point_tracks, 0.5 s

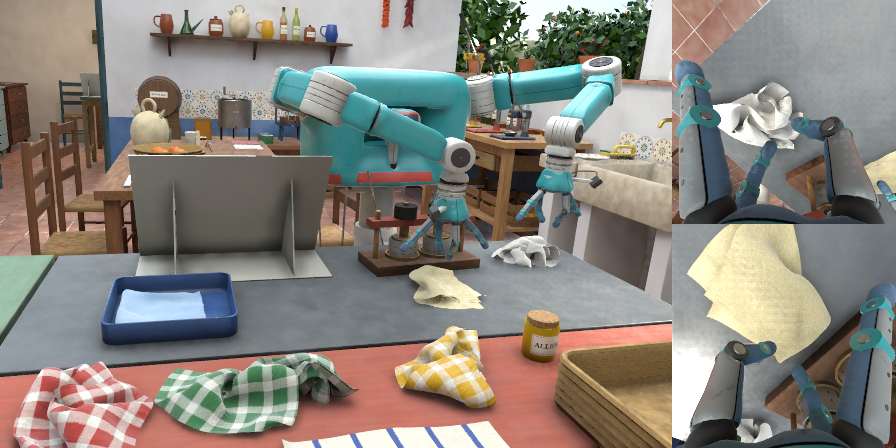R 239 61 1260, -5 96 27, -24 -27 93, 28, tips 0 -20 123, 96 0 109, 0 21 123, -96 0 108. L 516 -9 1390, -6 95 29, 42 29 -86, 27, tips 0 20 123, 95 0 110, 0 -20 123, -96 0 109. Base. Camera 452, 4 -96 -26
0: (449.5, 197.6, 1.227)
1: (448.5, 254.5, 1.237)
2: (439.4, 247.5, 1.282)
3: (0.000, -0.020, 0.123)
4: (0.096, 0.000, 0.109)
5: (0.000, 0.021, 0.123)
6: (-0.096, 0.000, 0.108)
10: (556.4, 170.6, 1.355)
11: (555.4, 222.1, 1.370)
12: (540.9, 216.6, 1.411)
13: (0.000, 0.020, 0.123)
14: (0.095, 0.000, 0.110)
15: (0.000, -0.020, 0.123)
16: (-0.096, 0.000, 0.109)
base: (0.000, 0.000, 0.000)

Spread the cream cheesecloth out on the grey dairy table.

0: (455.1, 195.6, 1.232)
1: (454.1, 252.2, 1.242)
2: (444.9, 245.4, 1.287)
3: (0.000, -0.021, 0.123)
10: (556.4, 170.6, 1.355)
11: (555.4, 222.1, 1.370)
12: (540.8, 216.5, 1.411)
13: (0.000, 0.021, 0.123)
14: (0.096, 0.000, 0.108)
15: (0.000, -0.021, 0.123)
16: (-0.096, 0.000, 0.108)
